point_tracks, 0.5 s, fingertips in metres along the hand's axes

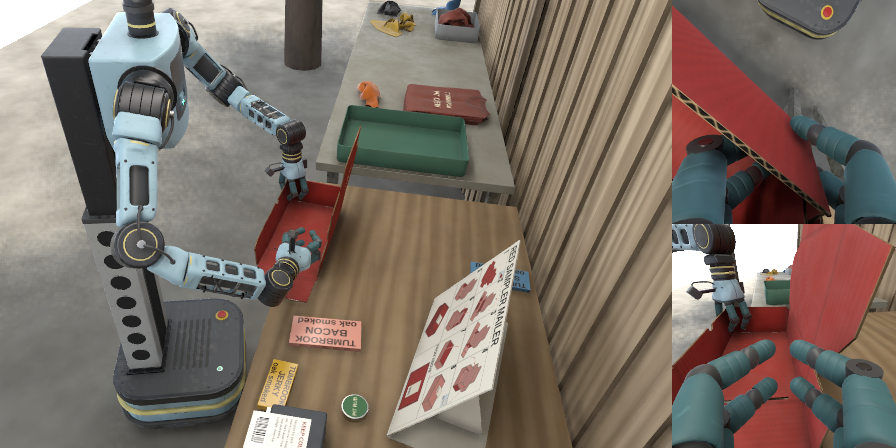R -76 38 1336, 28 -47 84, 96 21 -20, 11, tips 19 -14 129, 19 13 129, -19 13 129, -19 -14 129. L -135 -89 1643, -1 81 58, -54 -50 68, 1, tips 20 12 128, 19 -5 123, -19 -13 128, -19 14 129. Base. Camera 1770, 6 -78 -62
0: (289.4, 262.3, 1.235)
1: (300.1, 236.3, 1.339)
2: (311.3, 239.0, 1.333)
3 thumb: (0.019, -0.014, 0.129)
4 index: (0.019, 0.013, 0.129)
5 middle: (-0.019, 0.013, 0.129)
6 ring: (-0.019, -0.014, 0.129)
10: (291.2, 161.9, 1.573)
11: (291.0, 193.6, 1.650)
12: (294.1, 196.6, 1.635)
13 thumb: (0.020, 0.012, 0.128)
14 index: (0.019, -0.005, 0.123)
15 middle: (-0.019, -0.013, 0.128)
16 ring: (-0.019, 0.014, 0.129)
base: (0.000, 0.000, 0.000)

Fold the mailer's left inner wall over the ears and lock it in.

0: (299.8, 220.2, 1.341)
1: (308.8, 198.6, 1.443)
2: (316.8, 200.2, 1.439)
3 thumb: (0.019, -0.009, 0.131)
4 index: (0.019, 0.009, 0.131)
5 middle: (-0.019, 0.008, 0.131)
6 ring: (-0.019, -0.010, 0.131)
10: (291.6, 161.9, 1.574)
11: (291.3, 193.7, 1.650)
12: (294.3, 196.6, 1.636)
13 thumb: (0.018, 0.002, 0.124)
14 index: (0.020, 0.021, 0.100)
15 middle: (-0.017, -0.002, 0.123)
16 ring: (-0.017, -0.013, 0.114)
